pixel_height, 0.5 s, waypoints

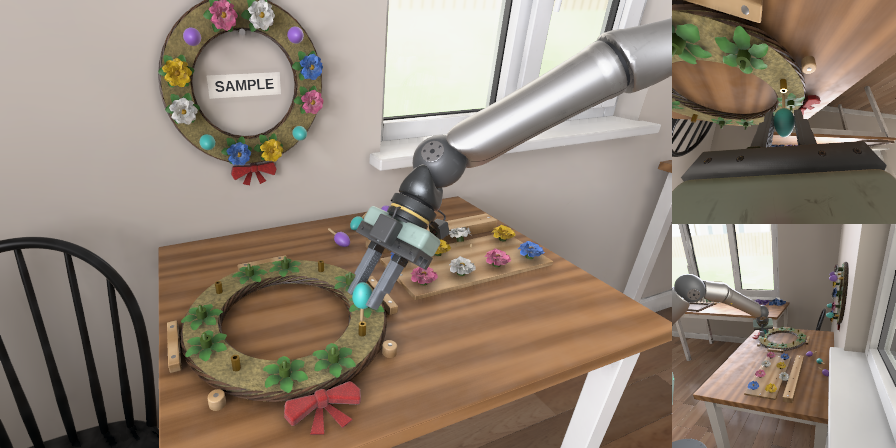R 42 362 493, -49 77 -41, 66 3 -75, 28. Base. Camera 454, 0 45 89, 100 0 0

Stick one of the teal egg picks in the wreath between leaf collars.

R365299082500500500472 B500500500
